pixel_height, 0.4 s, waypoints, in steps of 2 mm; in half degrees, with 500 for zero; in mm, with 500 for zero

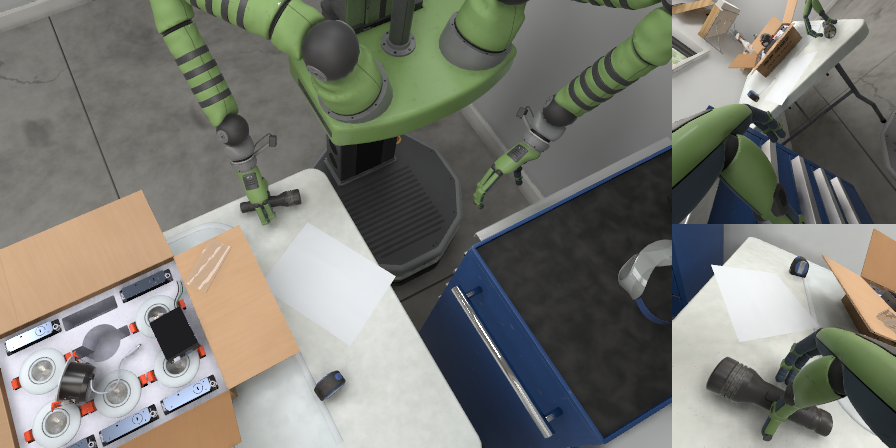R -189 1281 647, 13 99 8, 18 5 -98, 53, tips 15 3 146, 23 70 144, 6 72 144. L 419 1208 645, 1 96 -27, 85 13 50, 118, tips 15 27 141, 23 -110 144, 6 -110 144. Camera 2061, 0 91 42, 100 0 0

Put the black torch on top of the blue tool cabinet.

R268203390500500500485t499507500i500492500m500492500 L499191426
